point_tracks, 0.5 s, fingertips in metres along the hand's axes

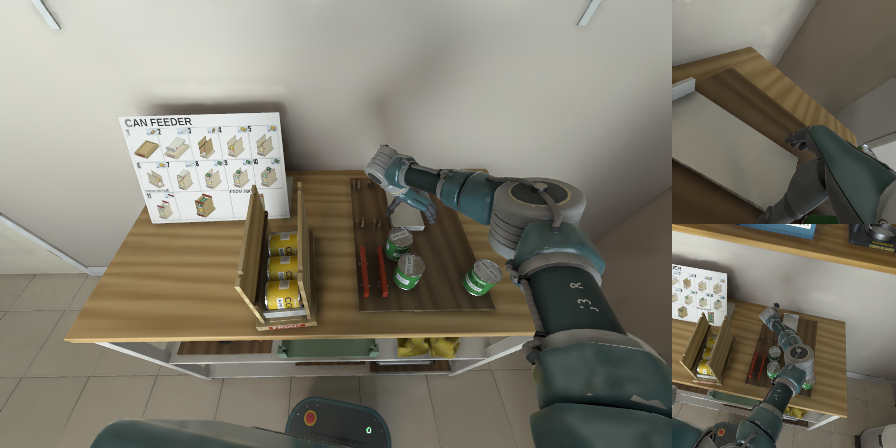R 218 -30 763, 0 62 79, 100 -1 1, 96, tips 15 -14 122, 21 106 124, 4 108 125, -13 109 121, -28 106 101. Base. Head 9 52. Camera 1449, 0 -62 -79
0: (417.3, 183.7, 0.669)
1: (388.0, 213.3, 0.763)
2: (426.4, 212.9, 0.764)
3 thumb: (0.015, -0.014, 0.122)
4 index: (0.021, 0.106, 0.124)
5 middle: (0.004, 0.108, 0.125)
6 ring: (-0.013, 0.109, 0.121)
7 little: (-0.028, 0.106, 0.101)
base: (0.000, 0.000, 0.000)
head: (0.164, 0.903)

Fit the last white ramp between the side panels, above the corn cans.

0: (415.2, 189.5, 0.685)
1: (386.7, 217.8, 0.779)
2: (424.3, 217.5, 0.780)
4 index: (0.021, 0.108, 0.124)
